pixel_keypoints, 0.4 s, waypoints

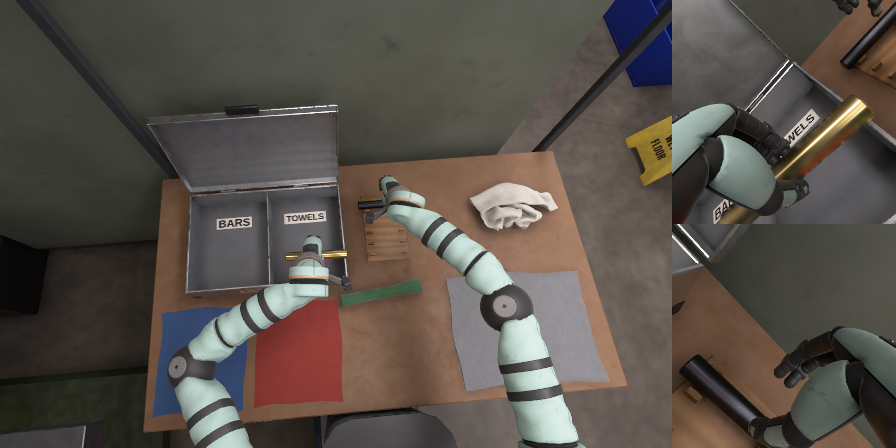R 133 -74 1055, 0 29 96, -9 -95 29, 40, tips 13 13 104, 18 66 105, 4 66 105. L -50 79 945, -1 33 94, 8 94 -33, 15, tips 12 -27 104, 17 -54 105, 3 -55 105. Base. Camera 1891, 0 -35 -94

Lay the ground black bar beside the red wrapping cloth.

R548446558545483553542458550t500500500i500500500m499500500 L477526498479552501478540496t503480492i500516494m500505498
